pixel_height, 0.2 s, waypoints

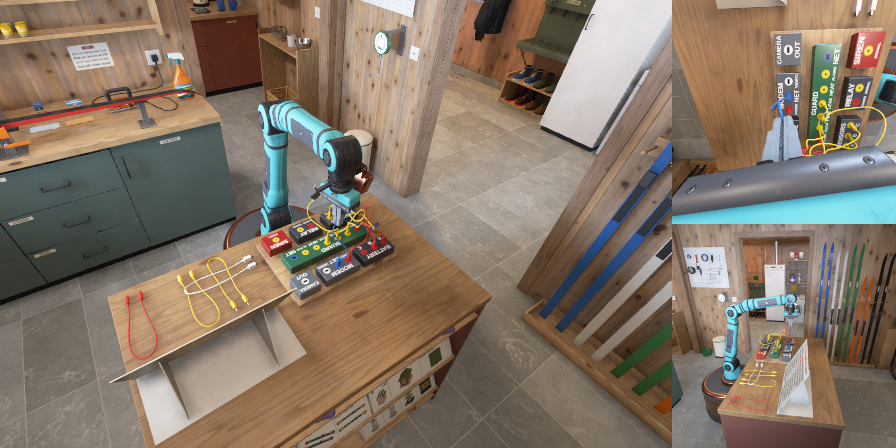R 37 698 782, 0 100 0, -72 0 69, 2. Base. Camera 979, 3 67 74, 100 -4 0

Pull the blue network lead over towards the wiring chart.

R337219283500500500498 B500500500
